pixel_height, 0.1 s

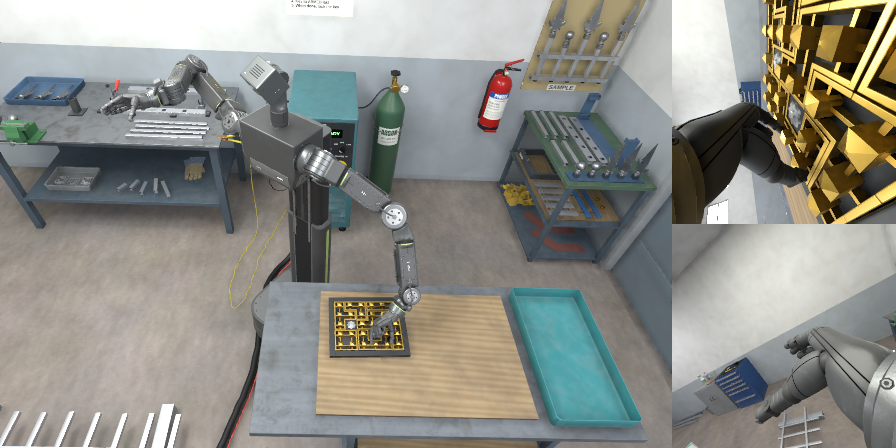R -693 774 1243, -37 24 -90, -93 -14 35, 81, tips 13 -10 103, 18 89 104, 3 90 105, -11 90 102, -24 88 86. L 217 1403 782, 2 72 -70, 100 -1 1, 40, tips 13 -4 105, 12 -76 105, 5 -38 53, -9 -36 47, -18 -35 43. Base. Camera 1446, 3 71 70, 100 -4 0

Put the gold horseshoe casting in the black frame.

R117113672 L381340043500500500509t500506500i500495500m500501506r500500504l500502503
